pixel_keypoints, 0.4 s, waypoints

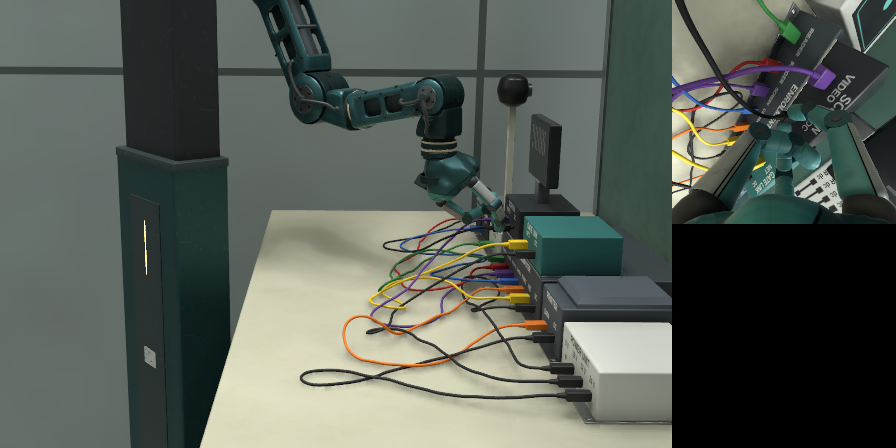R 267 4 1623, 66 73 19, 75 -64 -13, 20, tips 0 29 104, 12 7 150, -11 6 149. Base. Camera 480, 1 -97 -23

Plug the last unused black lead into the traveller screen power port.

R610424500650509499661495501t500500500i485491491m514493491 B500500500
